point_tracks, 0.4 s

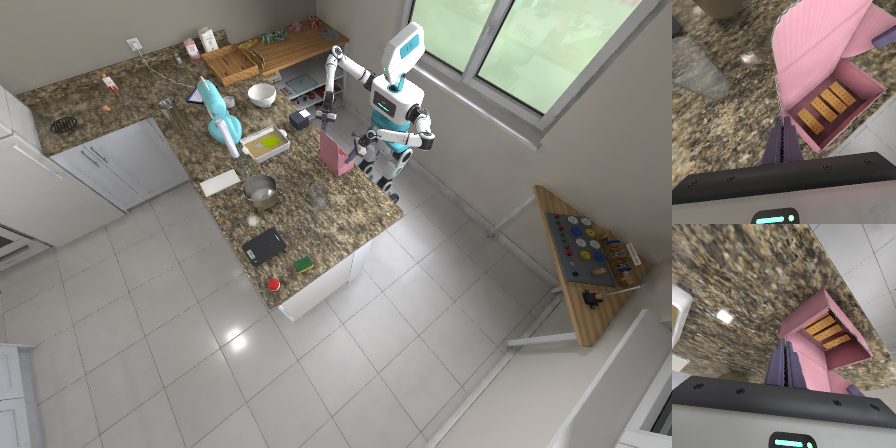R -91 -587 1733, -17 85 50, 96 26 -11, 2. L 70 -408 1638, -53 46 71, -8 -87 50, 2. Base. Camera 1378, 1 -48 -88
0: (324.4, 119.0, 1.673)
1: (320.2, 137.0, 1.734)
2: (323.2, 137.8, 1.732)
10: (356.8, 147.7, 1.553)
11: (345.6, 158.8, 1.644)
12: (346.0, 161.3, 1.633)
base: (0.000, 0.000, 0.000)

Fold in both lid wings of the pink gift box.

0: (332.9, 122.3, 1.674)
1: (324.6, 138.3, 1.737)
2: (326.7, 139.8, 1.731)
10: (355.4, 142.2, 1.590)
11: (344.4, 156.3, 1.662)
12: (346.0, 158.3, 1.653)
